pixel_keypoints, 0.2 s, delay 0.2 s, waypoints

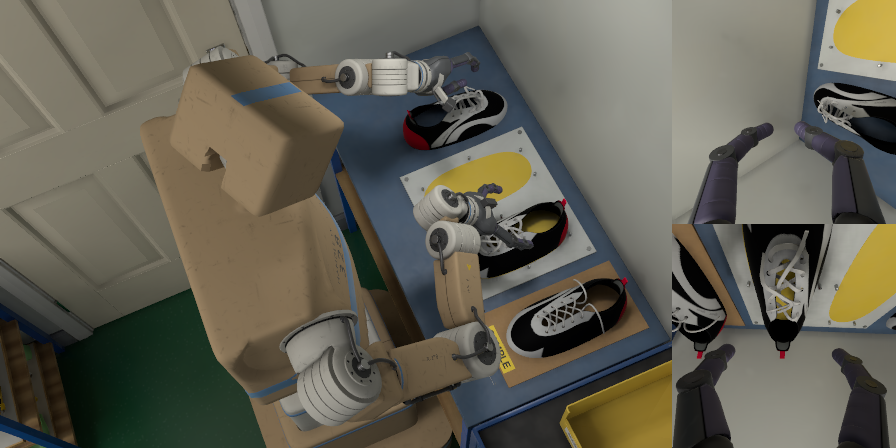R 349 -15 1632, 71 5 70, -36 -83 43, 115, tips 0 -66 146, 0 65 147. L 266 -302 1667, 71 -14 69, -48 62 62, 24, tips 0 20 146, 0 -20 146. Base. Camera 1660, -12 -41 -90

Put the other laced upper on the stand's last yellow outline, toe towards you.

R635506485689539489651464486t500499500i500501500 L586292525618320526637259509t500533500i500468500 B501500500
